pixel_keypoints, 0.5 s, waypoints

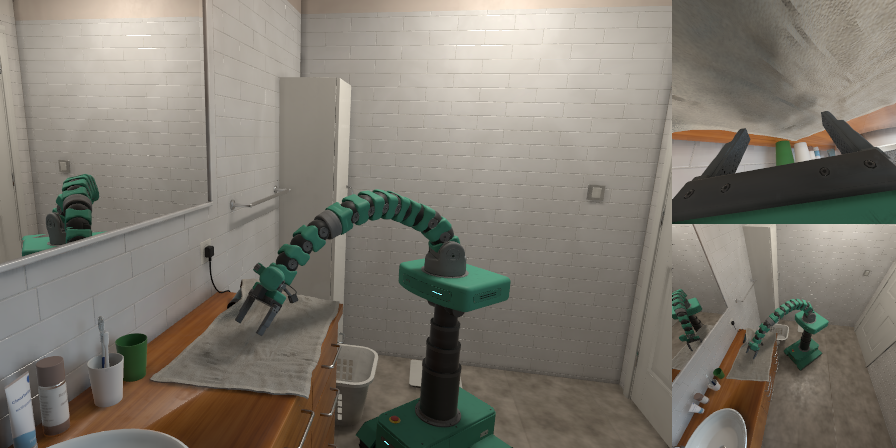R -253 296 1285, -48 83 -28, 70 17 -69, 100. Camera 799, 3 -98 -20

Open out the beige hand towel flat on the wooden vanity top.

R442590541415636544439653551
